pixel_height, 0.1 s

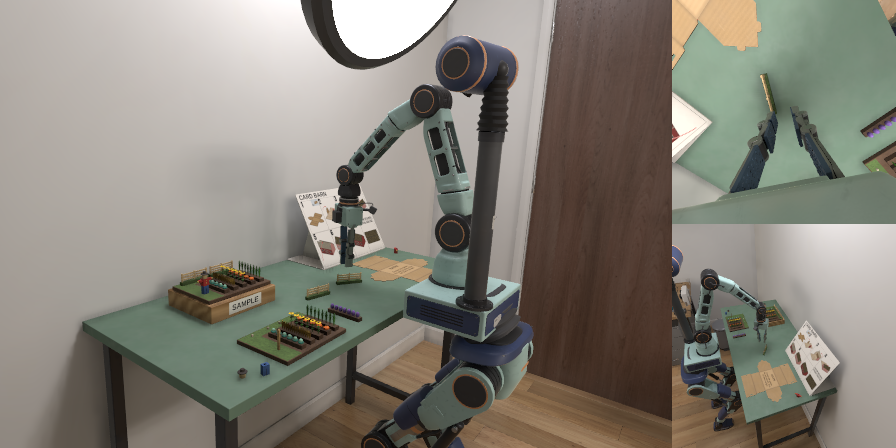R 50 458 1521, 0 100 0, 41 0 -91, 26. Base. Camera 554, 1 22 98, 100 -3 0

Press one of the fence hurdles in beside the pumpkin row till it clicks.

R348257092501504500500 B500500500
